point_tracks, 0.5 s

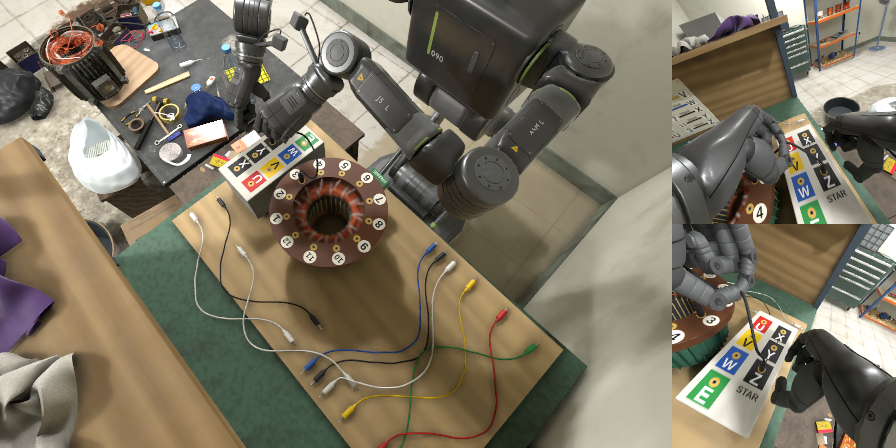R -181 -241 819, 27 55 79, -68 69 -25, 15, tips 17 26 106, 17 67 107, 6 44 74, -10 40 66, -22 39 59. L -135 -201 712, -35 18 92, 73 -56 39, 0, tips 18 -42 106, 19 -51 107, 7 -45 63, -10 -43 56, -22 -42 51. Base. Camera 832, -2 -37 -93
0: (235.3, 79.0, 0.725)
1: (265.4, 118.8, 0.823)
2: (254.9, 127.6, 0.815)
3: (0.017, 0.026, 0.106)
4: (0.017, 0.067, 0.107)
5: (0.006, 0.044, 0.074)
6: (-0.010, 0.040, 0.066)
7: (-0.022, 0.039, 0.059)
10: (282.3, 97.3, 0.601)
11: (274.3, 124.9, 0.715)
12: (266.6, 129.2, 0.708)
13: (0.018, -0.042, 0.106)
14: (0.019, -0.051, 0.107)
15: (0.007, -0.045, 0.063)
16: (-0.010, -0.043, 0.056)
17: (-0.022, -0.042, 0.051)
base: (0.000, 0.000, 0.000)

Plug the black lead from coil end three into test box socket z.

0: (222.2, 38.7, 0.655)
1: (256.8, 87.4, 0.754)
2: (245.2, 96.6, 0.745)
6: (-0.010, 0.040, 0.065)
7: (-0.021, 0.039, 0.059)
10: (282.3, 97.3, 0.601)
11: (277.0, 123.3, 0.718)
12: (263.8, 130.7, 0.705)
13: (0.017, -0.025, 0.108)
14: (0.017, -0.069, 0.108)
15: (0.007, -0.043, 0.070)
16: (-0.010, -0.041, 0.062)
17: (-0.021, -0.039, 0.056)
